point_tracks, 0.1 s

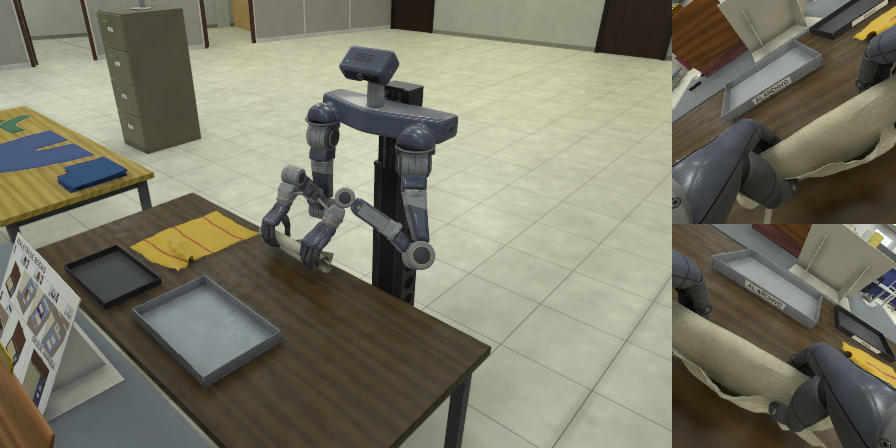R -194 63 1817, 12 92 37, -71 34 -61, 28, tips 15 23 124, 21 65 125, 4 65 125, -12 71 121, -28 72 109. L -82 116 1718, -10 82 57, 71 -34 61, 27, tips 16 -22 124, 21 -64 126, 4 -65 125, -13 -72 121, -28 -60 110. Base. Camera 990, -1 -88 -48
0: (274.0, 209.2, 1.772)
1: (284.9, 238.6, 1.832)
2: (274.4, 243.6, 1.803)
3: (0.015, 0.023, 0.124)
4: (0.021, 0.065, 0.125)
5: (0.004, 0.065, 0.125)
6: (-0.012, 0.071, 0.121)
7: (-0.028, 0.072, 0.109)
10: (312.8, 228.7, 1.649)
11: (315.5, 255.3, 1.732)
12: (304.8, 260.9, 1.703)
13: (0.016, -0.022, 0.124)
14: (0.021, -0.064, 0.126)
15: (0.004, -0.065, 0.125)
16: (-0.013, -0.072, 0.121)
17: (-0.028, -0.060, 0.110)
base: (0.000, 0.000, 0.000)

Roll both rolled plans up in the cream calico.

0: (272.6, 207.6, 1.765)
1: (282.0, 237.9, 1.820)
2: (274.7, 241.3, 1.800)
3: (0.016, 0.034, 0.122)
4: (0.021, 0.058, 0.124)
5: (0.004, 0.061, 0.124)
6: (-0.012, 0.070, 0.121)
7: (-0.028, 0.071, 0.109)
10: (311.5, 226.9, 1.642)
11: (312.5, 254.7, 1.720)
12: (305.3, 258.4, 1.701)
13: (0.016, -0.030, 0.123)
14: (0.021, -0.059, 0.124)
15: (0.004, -0.062, 0.124)
